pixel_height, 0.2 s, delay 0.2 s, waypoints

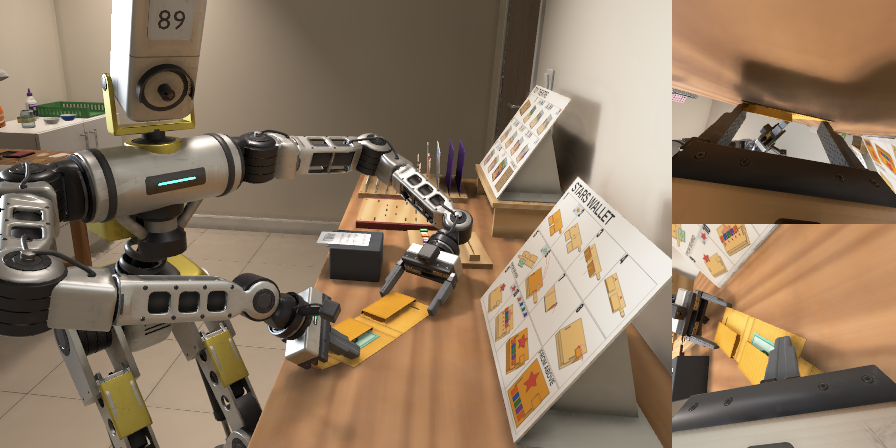R 30 488 787, 69 63 35, -4 51 -86, 0. L 147 487 973, -56 50 -66, 77 2 -64, 99. Base. Camera 505, 0 32 95, 100 -1 0

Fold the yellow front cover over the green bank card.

R350353012500500501501 L406286048523501482489 B500500500
